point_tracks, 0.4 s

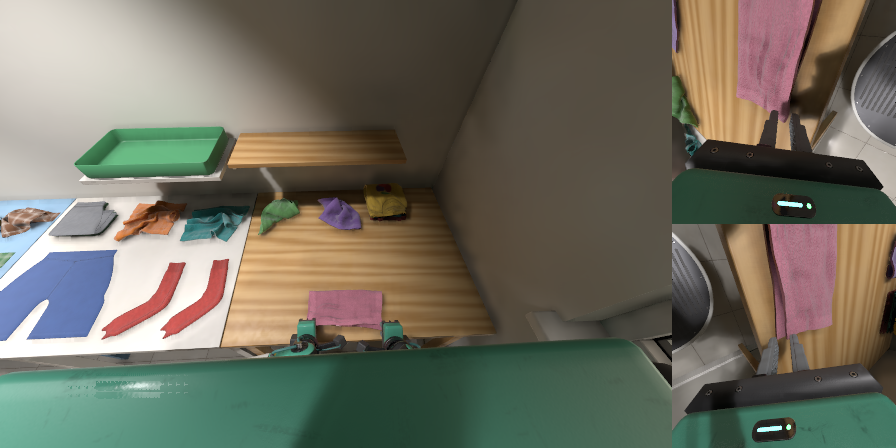R 151 333 707, -3 6 100, -2 -100 6, 18. L -81 328 710, -3 6 100, 5 100 -5, 18. Base. Head -3 52. Camera 792, 0 -62 -78
0: (394.1, 347.2, 0.587)
1: (383.2, 334.8, 0.706)
2: (382.7, 322.5, 0.708)
10: (305.7, 345.0, 0.590)
11: (309.8, 332.7, 0.709)
12: (309.3, 320.5, 0.711)
base: (0.000, 0.000, 0.000)
head: (-0.050, 0.900)

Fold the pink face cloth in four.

0: (390.9, 338.7, 0.569)
1: (380.1, 332.7, 0.683)
2: (380.7, 318.5, 0.690)
10: (292.4, 336.1, 0.567)
11: (301.5, 330.3, 0.682)
12: (300.3, 316.2, 0.689)
